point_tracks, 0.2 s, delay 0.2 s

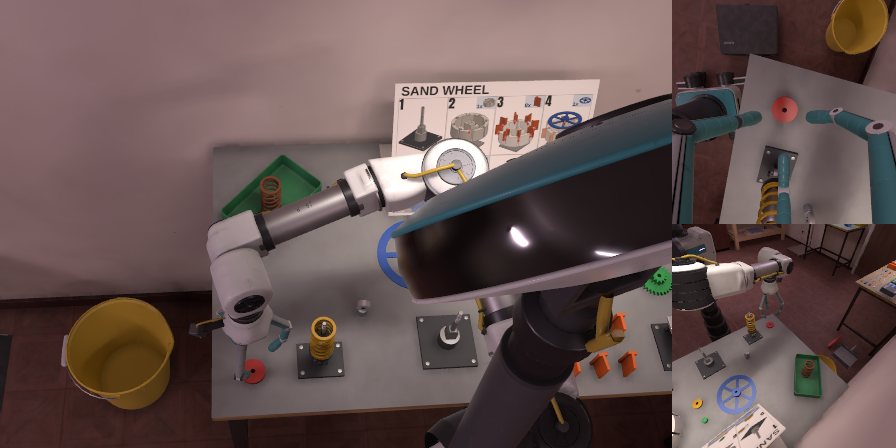R -152 234 1366, -5 50 86, 19 -84 50, 61, tips 0 -37 199, 32 18 199, -32 18 199. Base. Camera 1415, 6 -50 -87
0: (247.3, 326.8, 1.263)
1: (245.3, 373.4, 1.346)
2: (256.2, 331.8, 1.386)
3: (0.000, -0.037, 0.199)
4: (0.032, 0.018, 0.199)
5: (-0.032, 0.018, 0.199)
base: (0.000, 0.000, 0.000)

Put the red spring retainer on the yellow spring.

0: (248.7, 342.7, 1.324)
1: (246.1, 386.3, 1.407)
2: (256.6, 346.0, 1.448)
3: (0.000, -0.036, 0.199)
